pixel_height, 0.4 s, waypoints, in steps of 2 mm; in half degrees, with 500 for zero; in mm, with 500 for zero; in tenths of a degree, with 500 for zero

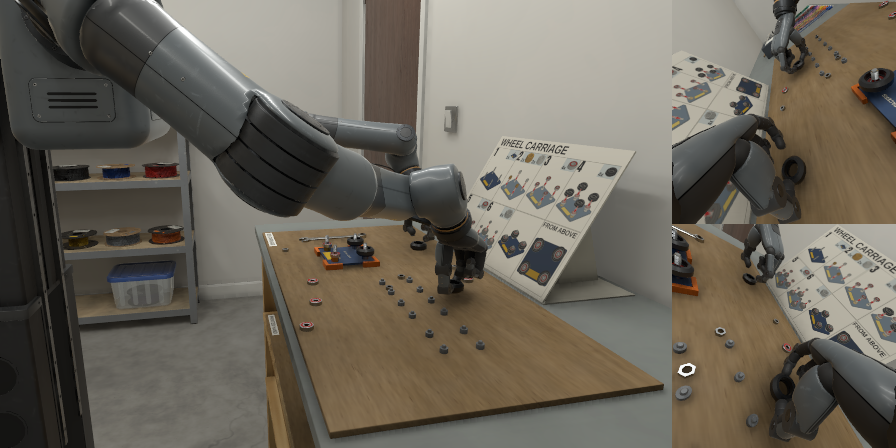R 210 319 835, 0 100 0, 64 0 77, 19, tips 17 22 107, 26 70 109, 6 44 67, -13 40 59. L 200 309 1141, 0 100 -1, -53 1 85, 27, tips 17 -16 107, 27 -76 109, 6 -44 75, -13 -41 66. Base. Camera 1243, 0 23 97, 100 0 0

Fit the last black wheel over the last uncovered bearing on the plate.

R431253489500500500485t501508498i499492497m500500497r500501498 L420237467500500500499t500500500i500500500m500500500r500500500 B500500500
